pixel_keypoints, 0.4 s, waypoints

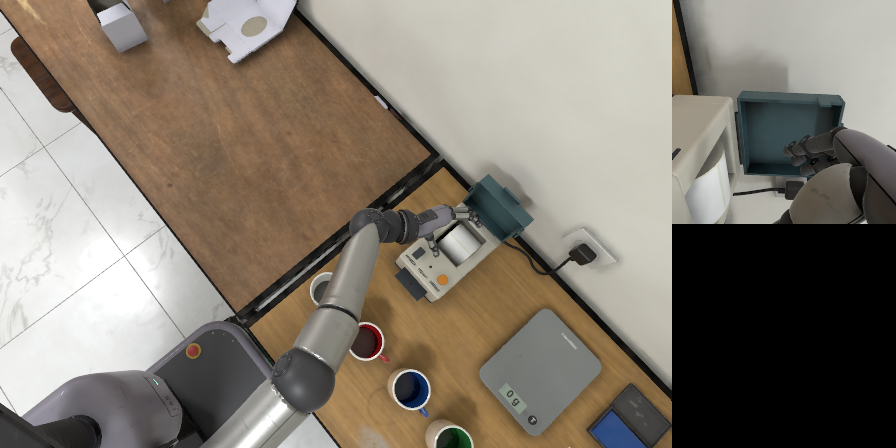R 237 23 912, 65 52 56, 70 -70 -16, 81, tips 12 -11 103, 18 88 104, 3 89 105, -10 87 102. Camera 1018, 1 -27 -96

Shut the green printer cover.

R588477462601540484638487475t500501500i500501500m500500500r500502500
